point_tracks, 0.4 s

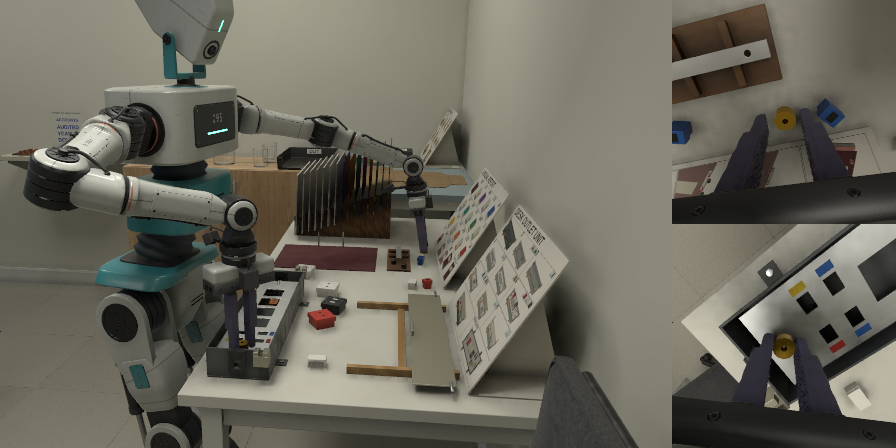R -182 229 1142, -1 97 26, 77 -16 61, 24. L 280 69 1881, 16 96 23, 18 -26 95, 37. Base. Camera 579, 1 -97 -26
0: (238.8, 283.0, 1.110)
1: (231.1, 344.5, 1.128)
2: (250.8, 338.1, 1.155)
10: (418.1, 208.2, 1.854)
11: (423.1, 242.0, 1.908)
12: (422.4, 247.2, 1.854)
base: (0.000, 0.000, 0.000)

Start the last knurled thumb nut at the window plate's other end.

0: (238.7, 283.1, 1.110)
1: (236.6, 342.9, 1.135)
2: (245.6, 339.9, 1.148)
10: (418.4, 210.4, 1.855)
11: (423.3, 245.8, 1.893)
12: (423.0, 247.6, 1.874)
